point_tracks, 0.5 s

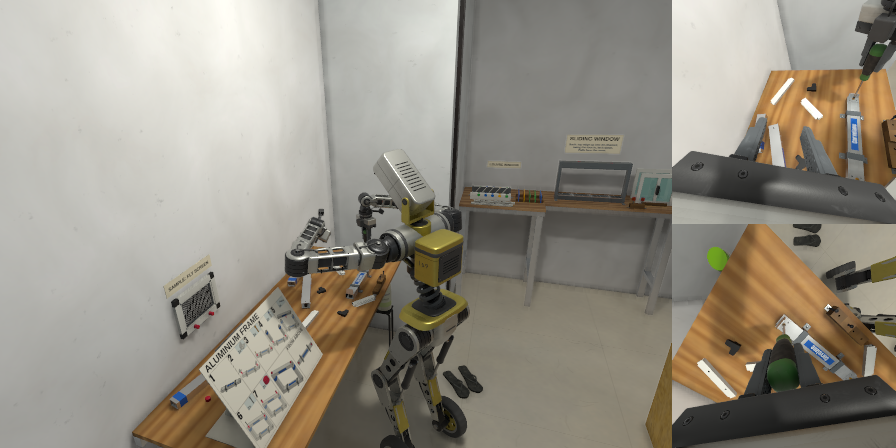R 157 72 2052, 6 92 39, 52 30 -80, 28. L -82 61 1859, 0 26 97, 90 41 -12, 48. Base. Camera 1061, -6 -92 -39
0: (364.8, 215.4, 2.005)
1: (363.0, 235.6, 2.072)
2: (368.4, 238.7, 2.033)
10: (316.1, 229.9, 1.743)
11: (323.9, 239.3, 1.855)
12: (310.8, 233.2, 1.862)
base: (0.000, 0.000, 0.000)

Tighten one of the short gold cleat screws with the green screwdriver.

0: (364.8, 215.4, 2.005)
1: (364.7, 236.4, 2.061)
2: (366.6, 237.8, 2.044)
10: (316.0, 229.9, 1.743)
11: (323.9, 239.3, 1.855)
12: (310.7, 233.2, 1.863)
